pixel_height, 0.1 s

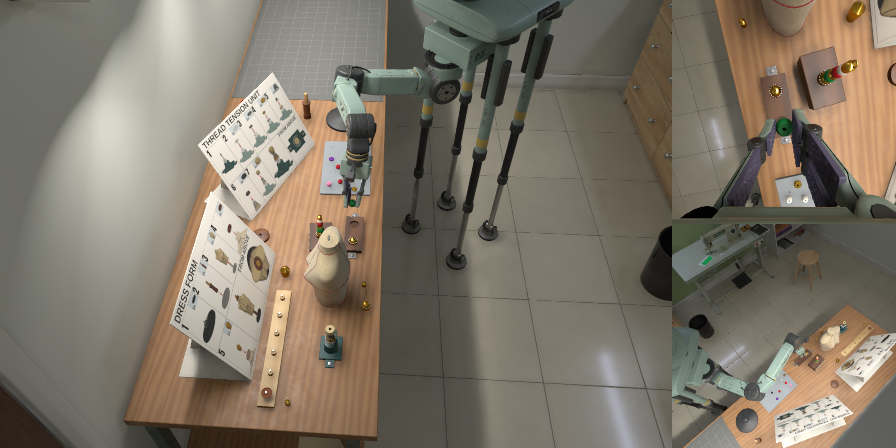R 24 1220 1173, -8 98 -20, -96 -3 27, 20. Base. Camera 1360, -2 75 66, 100 2 0

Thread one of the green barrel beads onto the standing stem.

R353209136505498496495
